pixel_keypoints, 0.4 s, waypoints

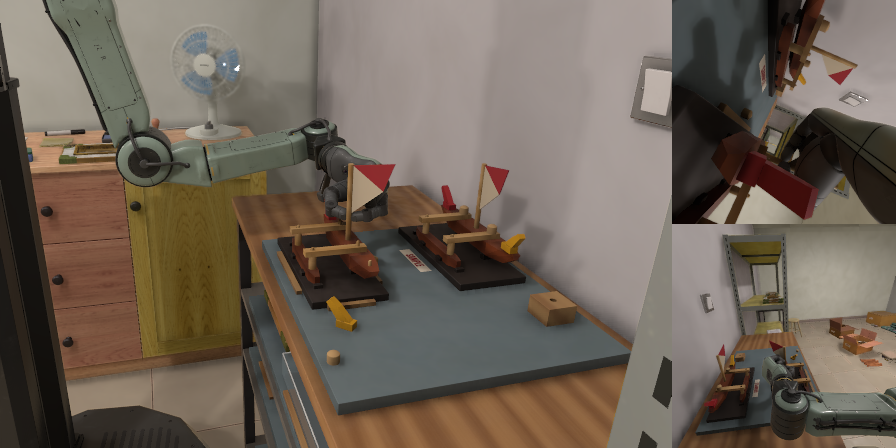R 23 -12 965, -29 57 -77, 95 8 -29, 0, tips 23 43 129, 25 65 131, 8 55 75, -13 52 68. Camera 1293, 3 -93 -36

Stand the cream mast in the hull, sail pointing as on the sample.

R530441503505494504519497503t501505498i501495497m500500500r500500500
